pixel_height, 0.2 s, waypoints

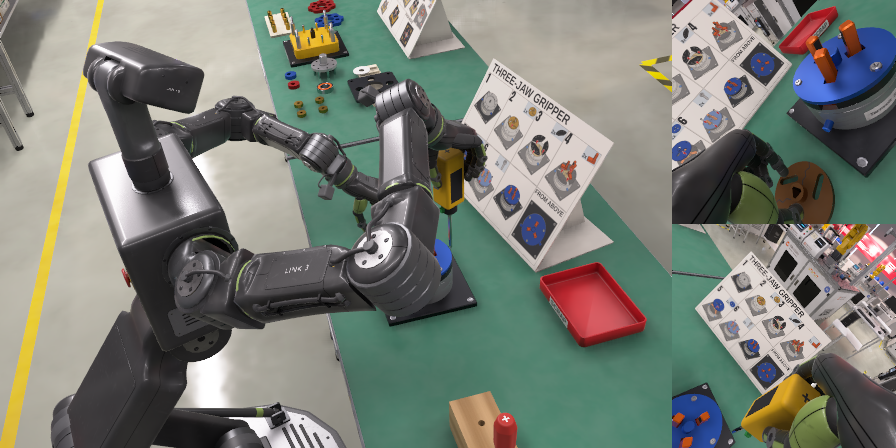R 111 695 960, 2 100 2, 76 -3 64, 35, tips 17 22 124, 20 73 126, 4 72 125, -13 65 121, -28 67 109. L -24 958 1155, 1 100 0, -100 1 7, 20, tips 15 -21 124, 16 -70 125, 6 -44 73, -10 -40 65, -21 -39 59. Base. Camera 1003, -8 63 77, 99 12 0

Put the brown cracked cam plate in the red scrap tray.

R448173309500500500485t504540484i500473492m501485495l500501500 L377226044500500500507t500504500i500494500m500500501r500500501l500500500 B500500500
